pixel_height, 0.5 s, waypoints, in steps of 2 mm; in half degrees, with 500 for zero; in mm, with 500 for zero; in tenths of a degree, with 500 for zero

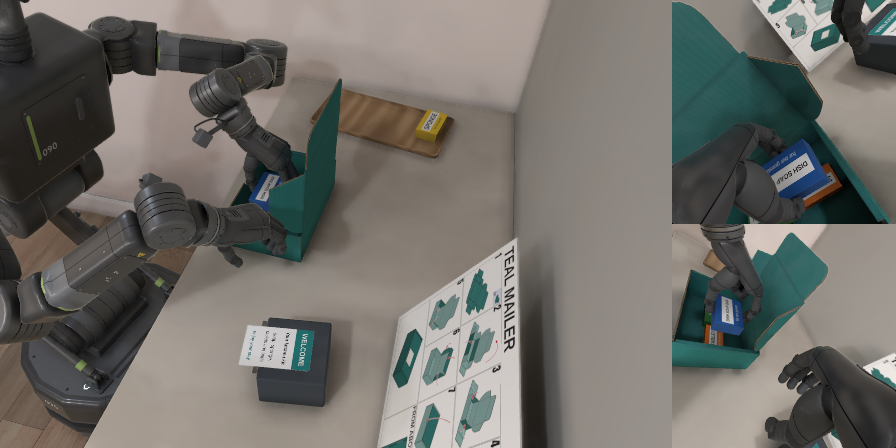R -114 714 638, 13 99 11, 77 -17 62, 45, tips 15 17 124, 21 77 126, 4 76 125, -13 77 122, -28 80 109. L -101 759 841, 0 100 0, -96 0 28, 52, tips 15 -13 125, 24 -79 126, 6 -79 125, -10 -43 56, -22 -42 51. Base. Camera 1674, 3 71 70, 100 -4 0

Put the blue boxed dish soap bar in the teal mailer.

R252250480t500500500i500501500m500500500r500500500l500500500 L271212427500500500485t501487499i499505499m499507499r500500500l501501500 B500500500
